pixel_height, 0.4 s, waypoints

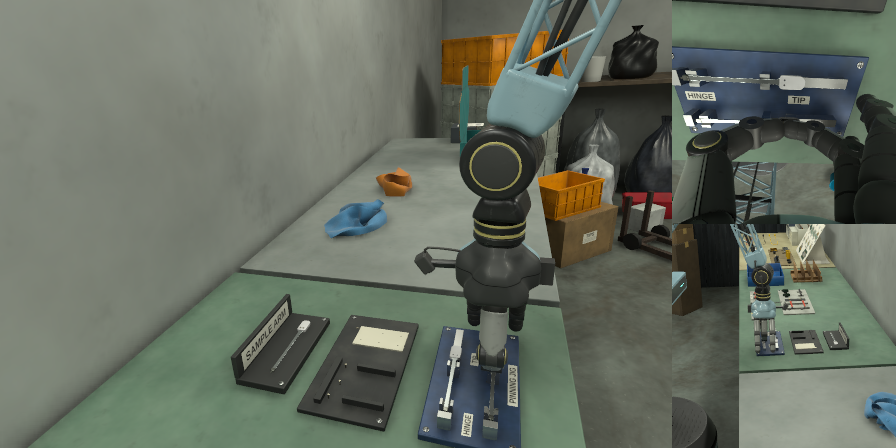R 184 404 504, 1 100 1, 35 -1 94, 0, tips 0 -11 157, 30 95 176, 0 7 160, -30 94 176. Camera 440, -3 36 93, 100 8 0

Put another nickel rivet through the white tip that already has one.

R491355035t500507496i500500500m500486492r500500500
